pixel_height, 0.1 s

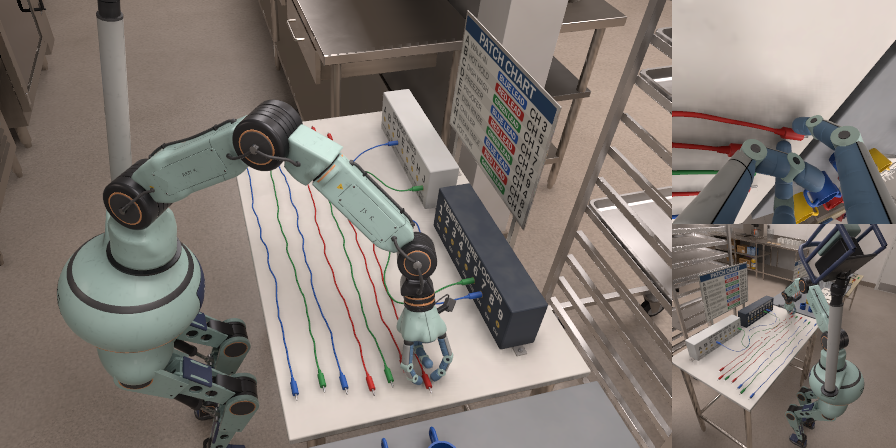R 180 1024 662, 11 90 -42, 22 -43 -88, 28, tips 0 28 102, 17 9 147, -16 9 147. Base. Camera 1037, 0 68 73, 100 0 0

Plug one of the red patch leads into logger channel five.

R423373011500500500501t500500500i500499500m499500500 B500500500
